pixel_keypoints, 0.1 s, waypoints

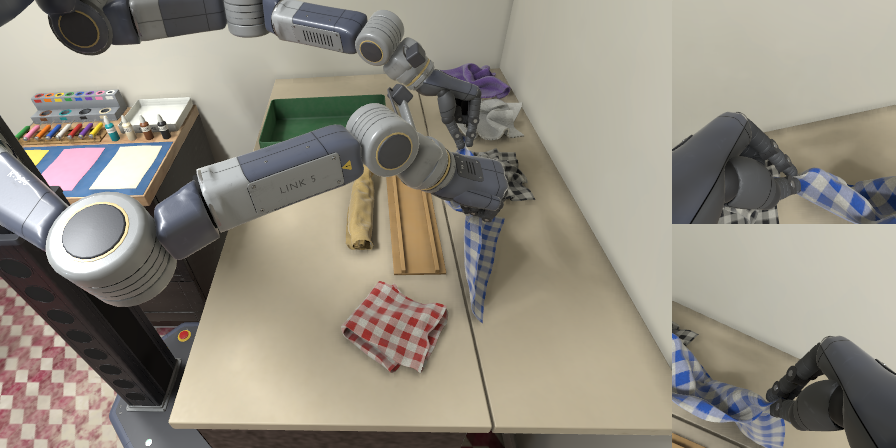R 209 -29 635, 23 46 86, 97 -13 -19, 0, tips 14 41 126, 24 49 125, 7 51 125, -10 43 56, -22 42 51. L 237 -155 767, 25 90 36, -96 27 0, 0, tips 16 -39 126, 19 -52 126, 7 -45 63, -10 -43 56, -22 -42 51. Base. Camera 641, -7 -72 -70

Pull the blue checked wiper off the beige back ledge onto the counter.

R644370460629449467646446466t503523492i497491496m499492496r500499501l500500500 L620247470623354471635349471t500477491i500519492m500500499r500500499l500500500 B500500500
